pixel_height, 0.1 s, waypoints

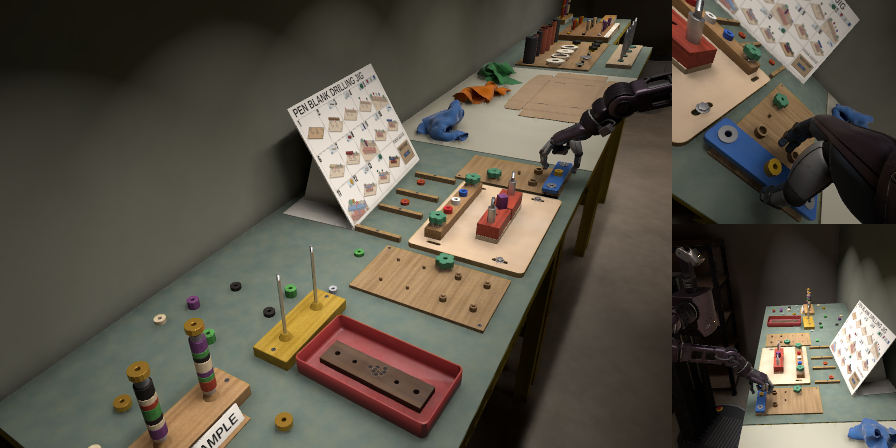R 528 547 1169, 0 100 0, -84 0 54, 51, tips 12 7 104, 20 71 106, 6 71 105, -8 33 56, -18 33 50. Base. Camera 588, -2 51 86, 100 5 0

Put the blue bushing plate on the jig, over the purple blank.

R557173021500500500501t500499500i500501500m500500500r500500499l500500499 B500500500
